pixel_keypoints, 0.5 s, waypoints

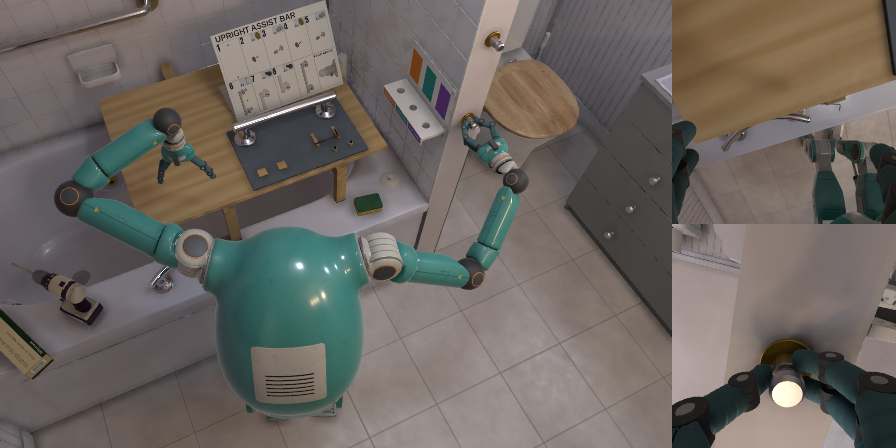R 416 -306 1739, -43 -78 45, -88 48 1, 14, tips 0 -16 145, 12 14 146, -12 16 146. L -440 -142 1671, -1 52 85, 100 -5 5, 126, tips 0 75 145, 12 -74 147, -12 -74 147. Base. Camera 2329, 2 -53 -85

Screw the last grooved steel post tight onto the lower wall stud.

R655392500636349503631350497t500518492i500488495m500487495 L341388500 B500500500
